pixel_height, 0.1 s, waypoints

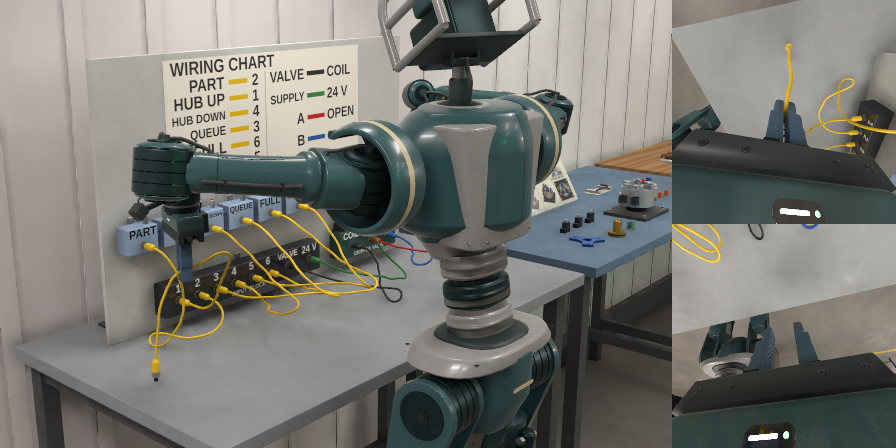R 218 446 1959, 19 97 -18, 67 0 74, 28. L -279 519 1585, 1 100 0, -43 0 90, 4. Base. Camera 723, 0 26 97, 100 1 0

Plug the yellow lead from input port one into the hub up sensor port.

R435187277501500501500 L184274204500500500496 B500500500
